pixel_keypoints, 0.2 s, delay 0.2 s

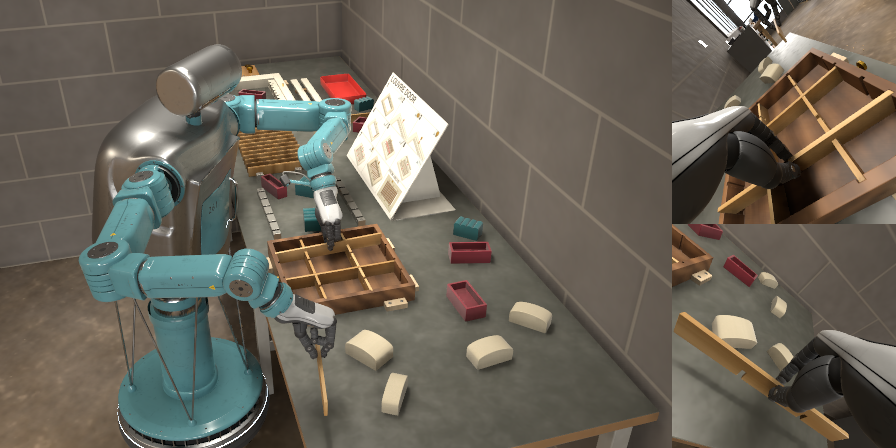R -33 238 1299, 8 86 50, 100 -8 -2, 0, tips 16 39 124, 17 56 126, 7 45 63. L -15 49 1719, 5 87 49, -37 -44 82, 0, tips 16 -38 125, 17 -54 125, 6 -45 62. Base. Camera 978, -2 -86 -52

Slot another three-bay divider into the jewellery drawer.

R483578547483653545494655542t501511496i501490497m500500500 L490470504491531505495538502t499501500i500499500m500500500 B500500500
